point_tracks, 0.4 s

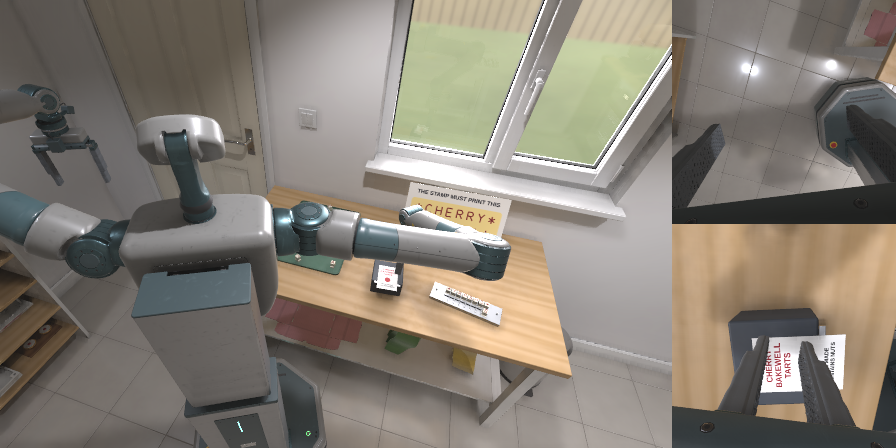R 243 167 1293, -3 74 68, -37 62 -69, 32. L -808 -143 1080, -4 74 67, 98 -9 16, 128. Base. Camera 1112, 4 -74 -67
0: (403.9, 244.9, 1.212)
1: (400.1, 261.9, 1.311)
2: (396.9, 271.4, 1.275)
10: (63.6, 144.7, 0.999)
11: (107.7, 176.6, 1.092)
12: (56.8, 179.9, 1.068)
base: (0.000, 0.000, 0.000)

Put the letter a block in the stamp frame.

0: (374.0, 237.1, 1.242)
1: (372.0, 254.1, 1.342)
2: (368.7, 263.4, 1.305)
10: (63.7, 144.7, 0.999)
11: (107.8, 176.6, 1.092)
12: (56.9, 179.9, 1.069)
